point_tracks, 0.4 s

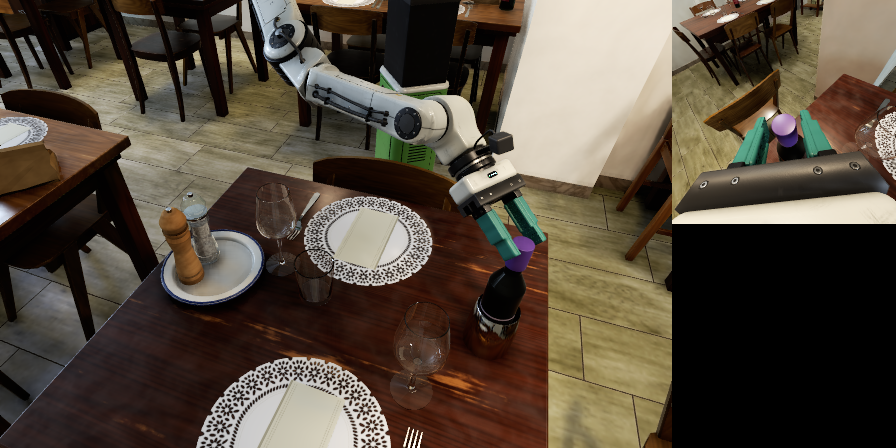R 273 29 628, 46 86 -21, -85 36 -39, 45. Camera 694, -1 -74 -67
0: (477.4, 174.3, 0.653)
1: (535.3, 234.6, 0.640)
2: (505.2, 251.1, 0.615)

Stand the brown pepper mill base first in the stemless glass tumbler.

0: (441.7, 142.3, 0.646)
1: (498.5, 206.1, 0.643)
2: (447.7, 224.8, 0.613)
